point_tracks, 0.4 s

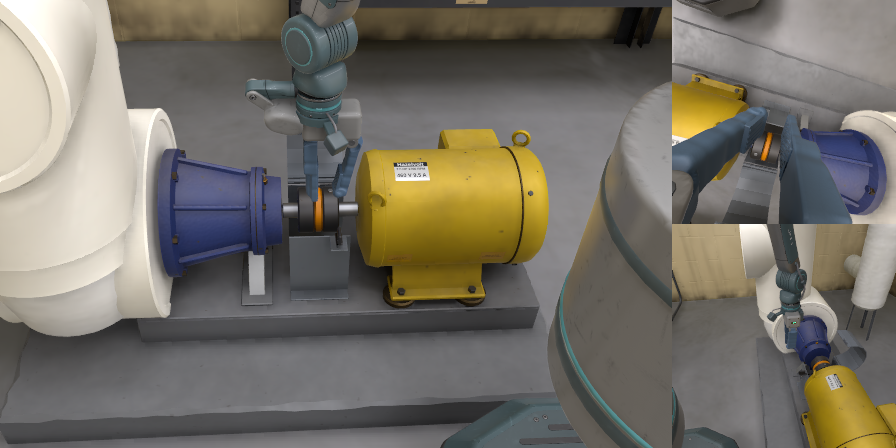R -28 -53 1043, -3 76 65, -100 2 -7, 22. Camera 1095, 3 -75 -66
0: (317.5, 121.6, 0.964)
1: (330.5, 188.0, 1.044)
2: (303.1, 188.6, 1.041)

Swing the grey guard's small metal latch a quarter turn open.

0: (333.1, 147.4, 1.043)
1: (344.1, 207.0, 1.123)
2: (318.6, 207.5, 1.120)
